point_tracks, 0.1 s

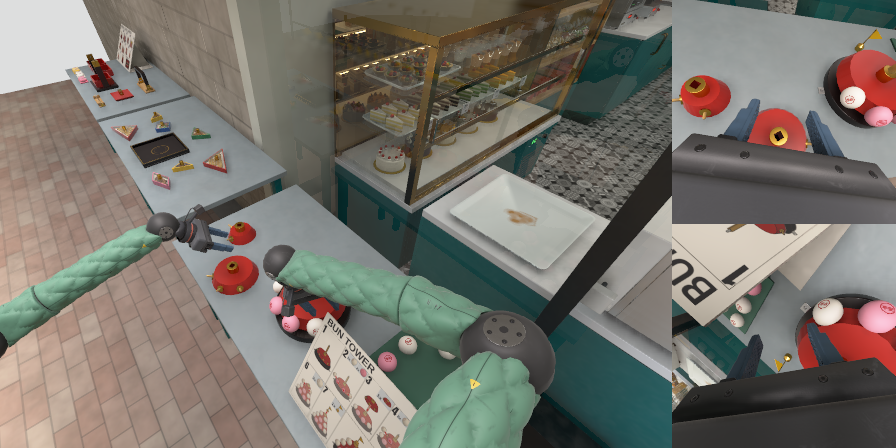R -33 232 917, 46 67 58, -88 32 34, 62. L -374 59 1140, 68 24 69, 44 62 -65, 64. Base. Camera 998, -1 -72 -69
0: (300.2, 282.9, 0.847)
1: (336.3, 303.9, 0.903)
2: (310.3, 310.9, 0.931)
10: (191.2, 232.5, 1.058)
11: (228.5, 248.6, 1.113)
12: (222.9, 232.6, 1.168)
base: (0.000, 0.000, 0.000)

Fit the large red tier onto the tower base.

0: (308.8, 276.6, 0.839)
1: (341.8, 303.2, 0.891)
2: (315.0, 305.7, 0.923)
10: (190.0, 244.4, 1.070)
11: (226.9, 259.0, 1.129)
12: (220.4, 243.1, 1.183)
